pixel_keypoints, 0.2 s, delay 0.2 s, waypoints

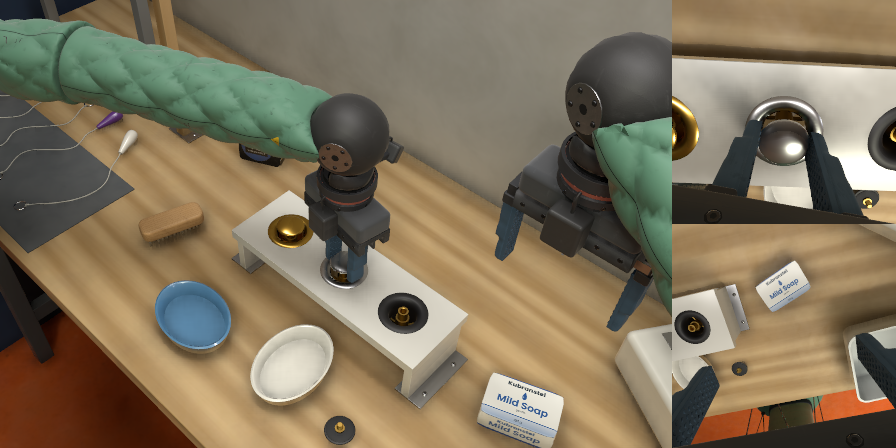R 209 51 667, -1 69 72, 73 50 -47, 110. L 11 47 925, -1 69 72, 59 59 -55, 36. Camera 802, 1 -69 -72

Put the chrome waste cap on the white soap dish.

R756439500 L510453501526556515488548487
